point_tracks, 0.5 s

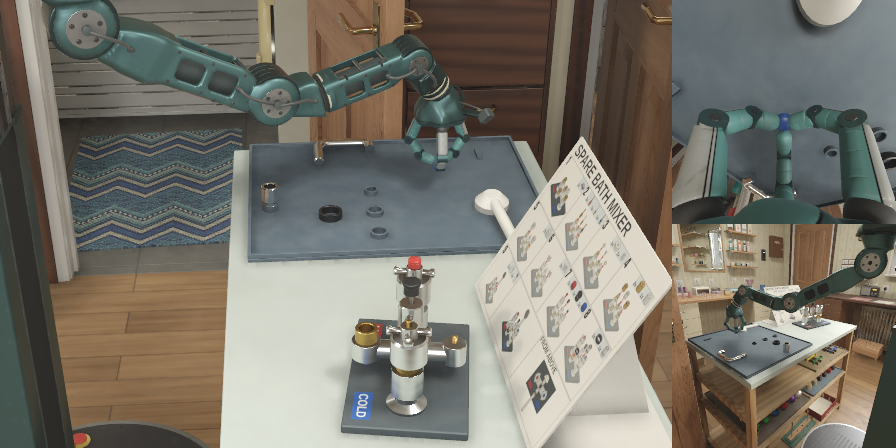R 192 -111 2075, 1 87 49, -84 27 -46, 13, tips 0 -15 136, 13 7 136, -13 7 136. Base. Camera 956, -1 -88 -48
0: (439.0, 105.8, 2.017)
1: (443.7, 162.2, 2.083)
2: (429.5, 166.5, 2.068)
3: (0.000, -0.015, 0.136)
4: (0.013, 0.007, 0.136)
5: (-0.013, 0.007, 0.136)
base: (0.000, 0.000, 0.000)

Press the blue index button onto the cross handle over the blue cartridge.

0: (441.2, 114.1, 1.892)
1: (443.1, 175.2, 1.955)
2: (433.4, 177.4, 1.947)
3: (0.000, -0.011, 0.134)
4: (0.007, 0.004, 0.132)
5: (-0.007, 0.004, 0.132)
